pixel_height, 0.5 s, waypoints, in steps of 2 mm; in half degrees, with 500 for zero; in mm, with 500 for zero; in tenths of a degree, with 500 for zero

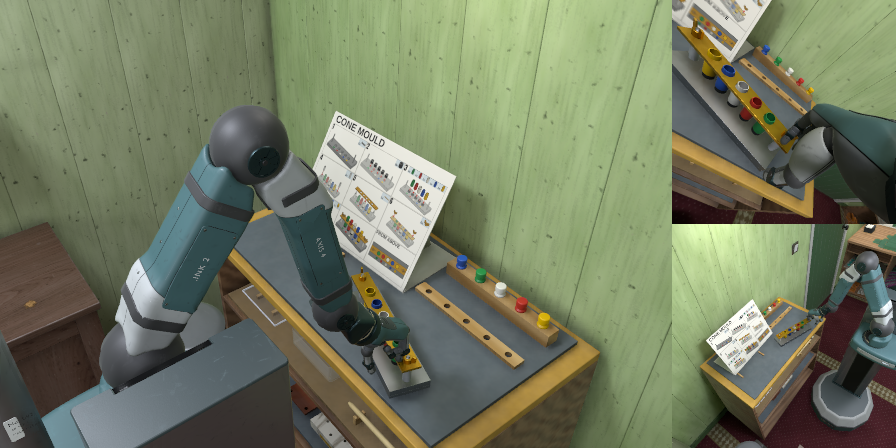R 81 955 832, 0 100 0, 88 0 48, 29, tips 15 16 124, 14 76 126, 7 44 74. Base. Camera 1918, -1 60 80, 100 1 0

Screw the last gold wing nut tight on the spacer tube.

R387356481500500500501t500500500i501504500m500500500 B500500500
